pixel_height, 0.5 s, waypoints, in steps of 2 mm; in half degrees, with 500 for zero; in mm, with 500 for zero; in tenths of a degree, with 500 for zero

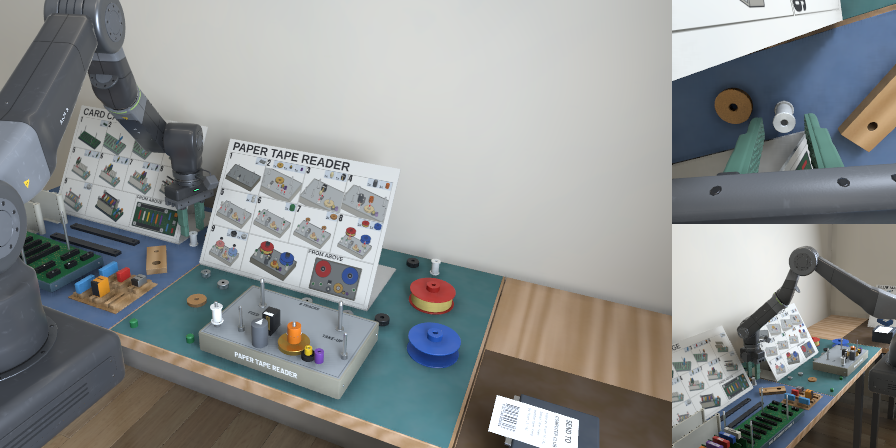R -331 600 1202, 0 100 0, -57 0 -82, 37. Base. Camera 1389, 2 43 90, 100 -4 0

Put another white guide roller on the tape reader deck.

R192238378500500500463 B499500500
